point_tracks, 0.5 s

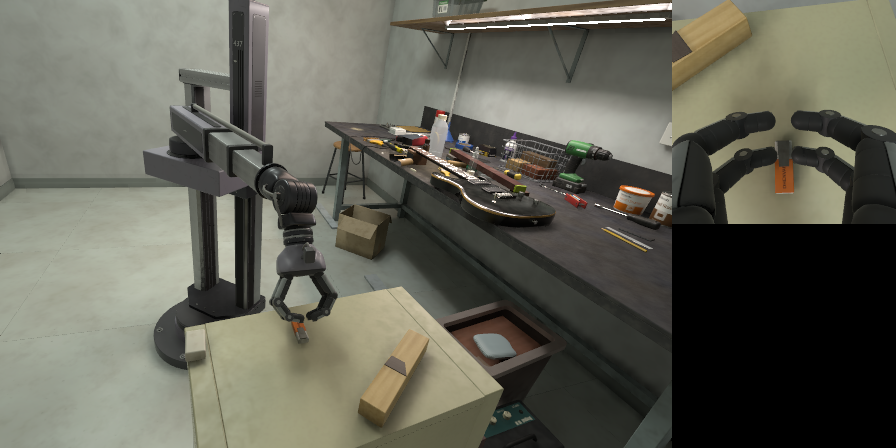R -58 188 679, 10 98 -16, -94 4 -34, 12, tips 18 -14 130, 18 14 130, -18 14 131, -18 -14 131. Camera 520, 11 -90 -42
0: (299.2, 258.9, 0.698)
1: (312.8, 320.5, 0.684)
2: (296.4, 322.8, 0.673)
3: (0.018, -0.014, 0.130)
4: (0.018, 0.014, 0.130)
5: (-0.018, 0.014, 0.131)
6: (-0.018, -0.014, 0.131)

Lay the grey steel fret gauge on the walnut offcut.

0: (298.6, 266.6, 0.705)
1: (312.1, 327.6, 0.692)
2: (296.0, 330.1, 0.681)
5: (-0.018, 0.014, 0.130)
6: (-0.018, -0.014, 0.130)
